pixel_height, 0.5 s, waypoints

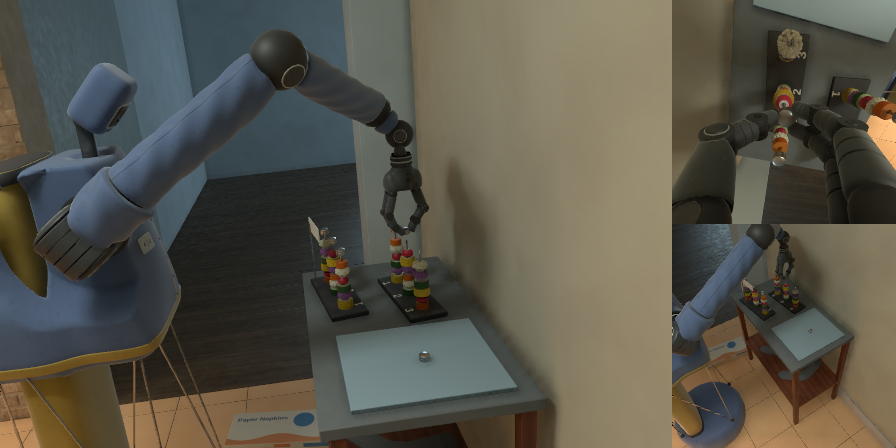R 151 508 1501, 1 100 -1, -97 1 -26, 13, tips 0 -18 175, 15 18 177, -15 16 177. Base. Camera 736, -3 31 95, 100 9 0

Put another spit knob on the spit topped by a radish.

R405226224500500500487t500510496i500491497m500493498 B500500500
